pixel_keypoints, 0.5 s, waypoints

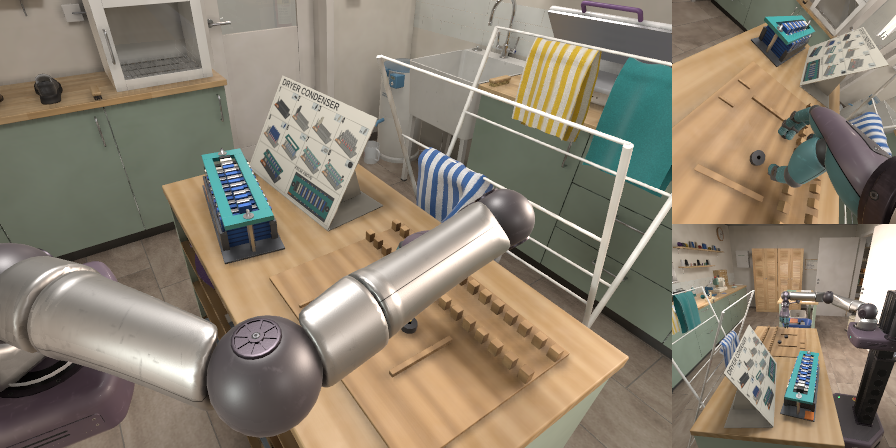R 138 109 724, 0 81 59, -55 -49 67, 48, tips 15 15 124, 24 78 126, 6 78 125, -10 40 66, -21 39 60. Base. Camera 639, 0 -81 -59

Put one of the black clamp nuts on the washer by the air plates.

R581556558t500499500i500499500m500500500r499500500l500500500 B500500500
